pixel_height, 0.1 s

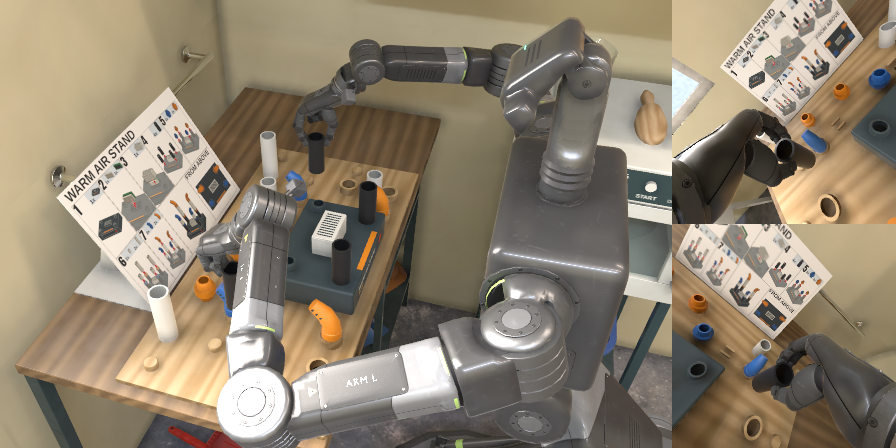R -40 824 1243, -1 100 1, -98 -1 21, 29, tips 15 25 124, 24 69 125, 7 68 125, -10 42 56, -22 42 51. L -180 829 827, 0 100 -1, 84 0 -54, 29, tips 15 -25 124, 23 -70 125, 6 -68 125, -10 -43 56, -22 -42 51. Base. Camera 1009, 0 65 76, 100 0 0

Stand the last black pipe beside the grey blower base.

R318150192499479499485t504537485i497479493m499482493r500500500l500500500 L254253189500506500485t502475492i499515496m500511496r499499500l500500500 B500500500
